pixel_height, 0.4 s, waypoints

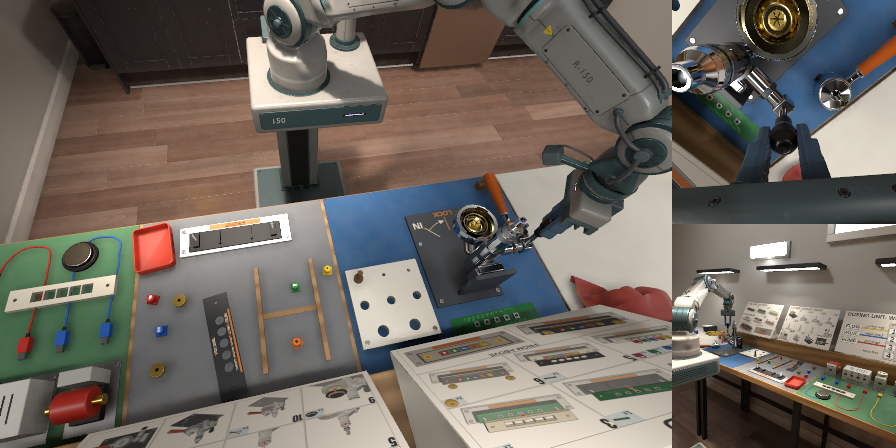R 433 507 302, 1 100 1, 43 -1 90, 23. Base. Camera 707, 5 87 50, 100 -6 0

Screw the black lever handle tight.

R549225201500518501492 B500500500
